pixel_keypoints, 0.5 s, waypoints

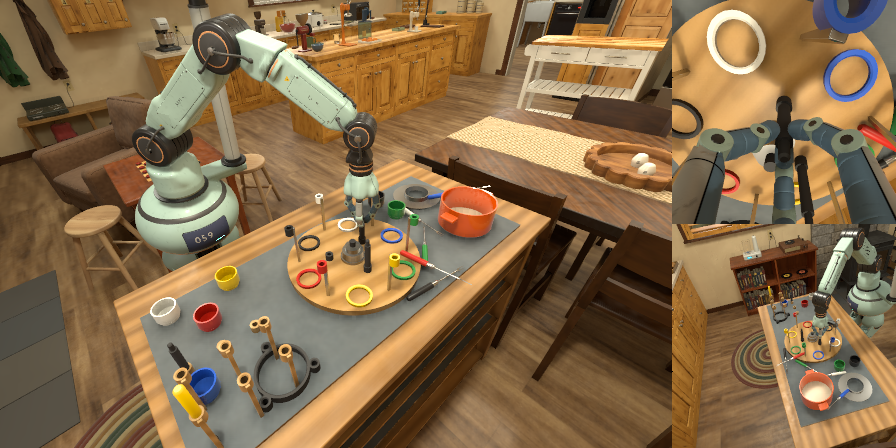R 72 -12 877, 6 80 59, 75 35 -56, 11, tips 0 -13 146, 12 6 146, -12 7 146. Base. Camera 639, -6 -79 -61

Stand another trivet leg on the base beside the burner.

R524431492518484496530491489t500494500i506504500m495503501 B500500500
